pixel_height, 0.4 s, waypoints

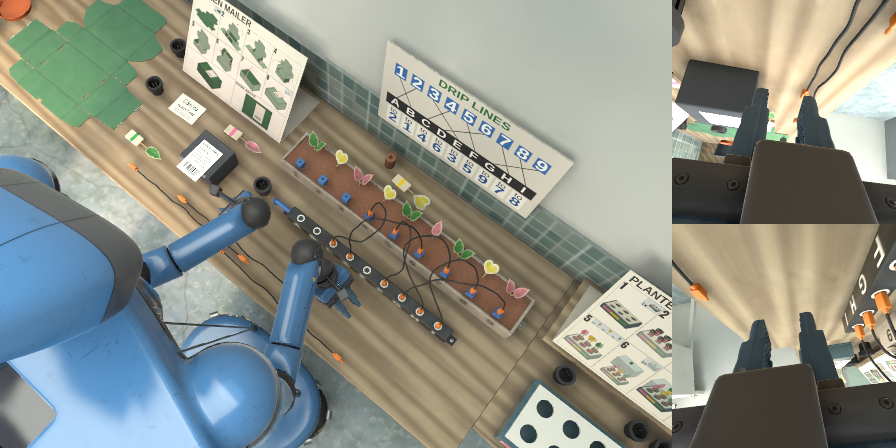R 34 1410 305, 46 80 -39, 64 0 77, 28. L -296 1409 581, -46 80 39, -64 0 -76, 28. Base. Camera 1510, 0 94 35, 100 0 0

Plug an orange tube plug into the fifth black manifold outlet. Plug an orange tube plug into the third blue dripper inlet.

R349306101 L227206101 B473582500
